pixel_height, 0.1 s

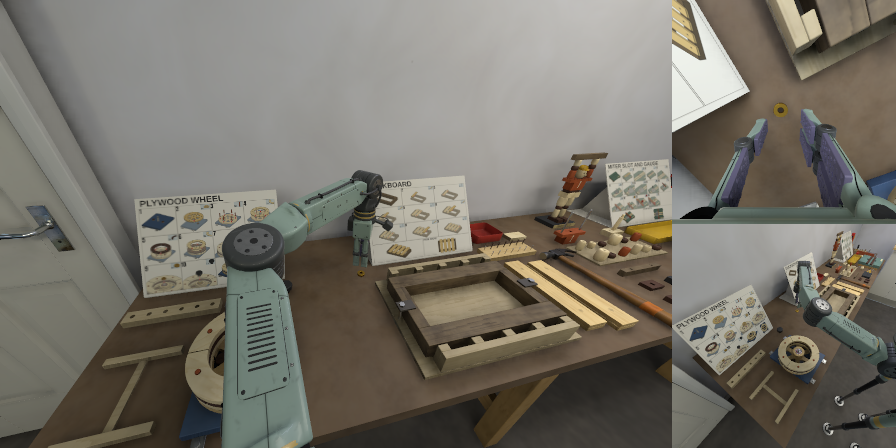R 83 452 587, 0 100 -1, -26 -1 -97, 42. Base. Camera 534, 0 49 87, 100 0 0

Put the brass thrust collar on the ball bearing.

R361261056501500500500 B500500500
